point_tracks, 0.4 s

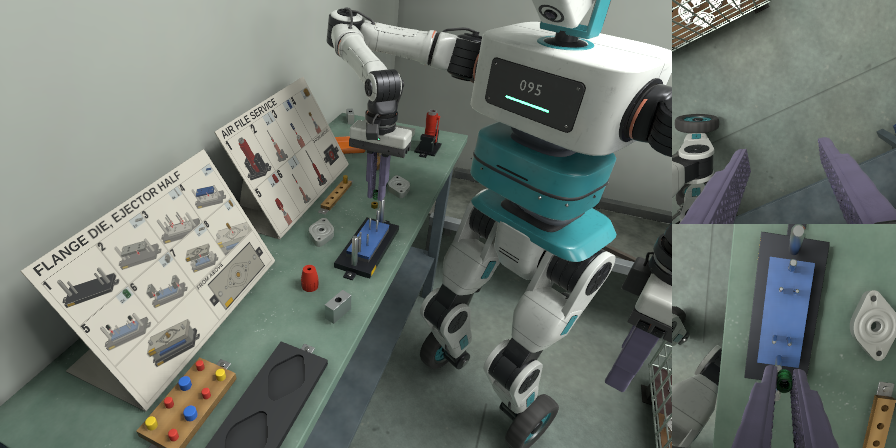R 96 -74 1075, 0 80 59, -90 -26 35, 14. L 402 191 626, 1 80 59, -67 44 -59, 67. Base. Camera 706, -1 -80 -59
0: (378.5, 146.3, 1.003)
1: (382.2, 193.7, 1.069)
2: (368.8, 190.3, 1.081)
10: (662.0, 299.9, 0.554)
11: (615.9, 381.3, 0.600)
12: (634.1, 342.0, 0.651)
base: (0.000, 0.000, 0.000)

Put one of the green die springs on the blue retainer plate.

0: (380.6, 159.1, 1.023)
1: (381.9, 204.0, 1.091)
2: (374.1, 202.1, 1.098)
10: (661.5, 300.1, 0.554)
11: (615.5, 381.5, 0.600)
12: (633.7, 342.2, 0.652)
